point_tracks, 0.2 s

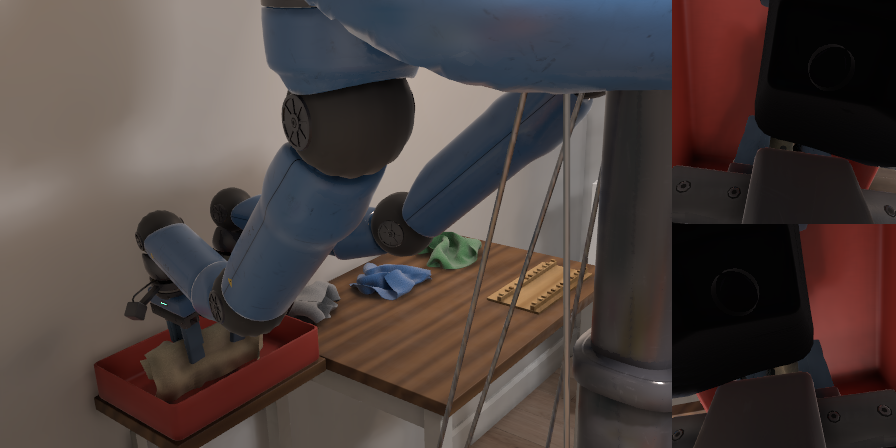R -186 190 1392, -4 96 26, -73 -21 65, 25. L -248 215 1331, 12 90 43, 73 21 -65, 25. Base. Camera 702, -5 -94 -33
0: (230.8, 265.9, 1.361)
1: (238.4, 333.7, 1.378)
2: (222.3, 326.2, 1.407)
10: (173.9, 289.0, 1.279)
11: (196.9, 353.9, 1.316)
12: (180.9, 345.7, 1.345)
base: (0.000, 0.000, 0.000)

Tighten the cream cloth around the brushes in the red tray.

0: (229.6, 263.1, 1.361)
1: (235.7, 330.5, 1.381)
2: (220.6, 323.0, 1.408)
10: (171.9, 285.5, 1.280)
11: (193.5, 350.0, 1.319)
12: (178.5, 341.8, 1.346)
